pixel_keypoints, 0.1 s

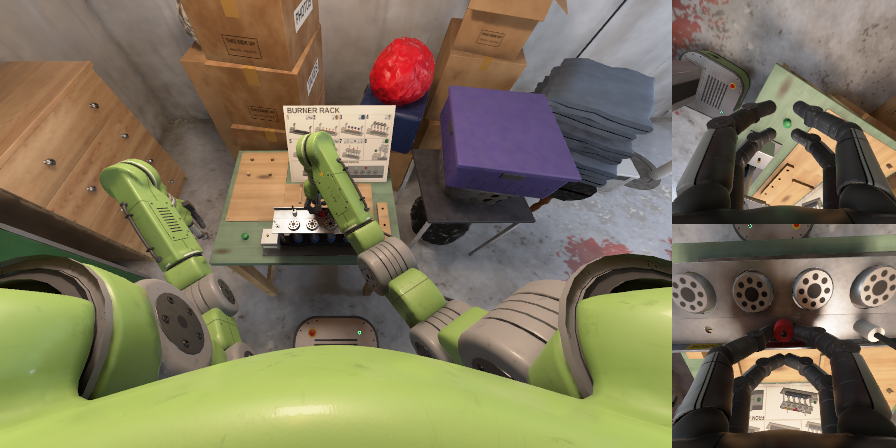R -47 -55 752, 0 47 88, -100 0 0, 16, tips 18 -15 146, 18 16 146, -18 6 143, -18 -5 143. L -430 26 696, 0 46 89, -51 -76 40, 18, tips 19 17 146, 18 -17 146, -18 -17 147, -18 17 146. Base. Head 0 62. Camera 790, 0 -47 -88

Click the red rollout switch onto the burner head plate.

R483441500488474500482474500t500515494i499479491m500488494r500511494 L337481502360502504364519499t500499500i500500500m500500500r500500500 B500500500
